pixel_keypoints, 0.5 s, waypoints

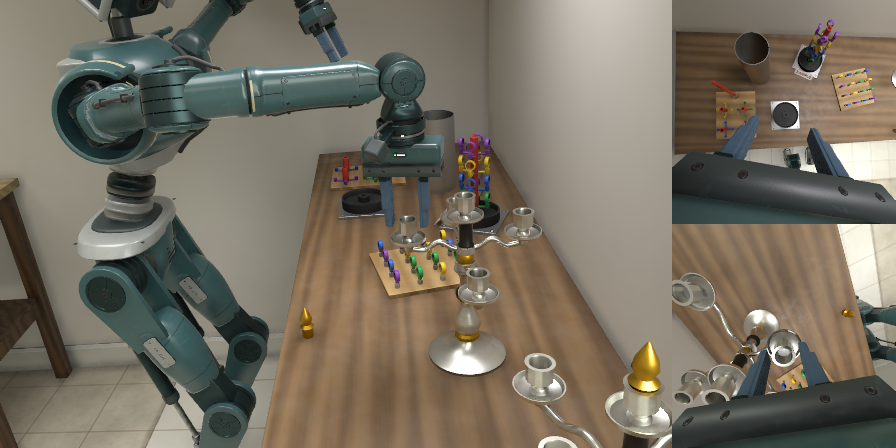R 106 -10 935, 10 90 41, -96 -2 29, 40. L 5 -406 1502, 49 84 25, -28 42 -86, 68. Base. Camera 1439, -10 -91 -41

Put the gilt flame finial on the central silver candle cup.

R564353490591470490547469492 L477178500 B500500500
